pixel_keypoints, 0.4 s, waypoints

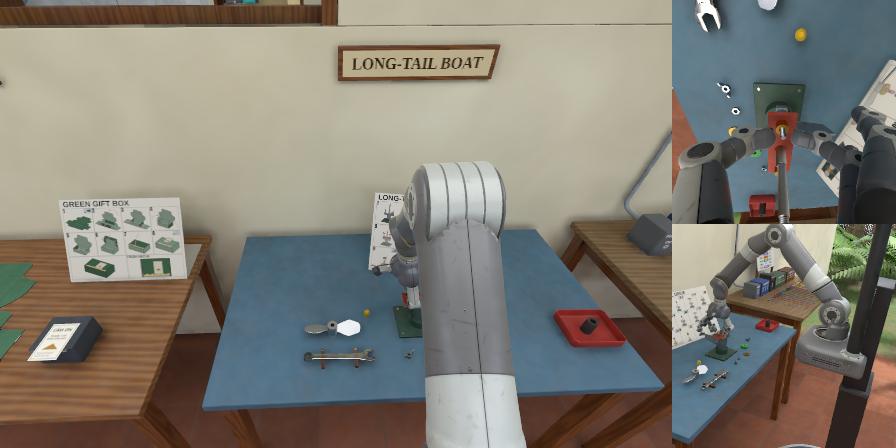R 223 212 978, 16 71 68, -5 -68 73, 18, tips 0 -22 158, 30 96 175, 0 19 160, -30 99 175. Base. Camera 927, 0 -78 -63

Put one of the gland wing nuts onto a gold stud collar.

R584529432584581433581562442t500499500i500528482m500503500r500525482 B500500500
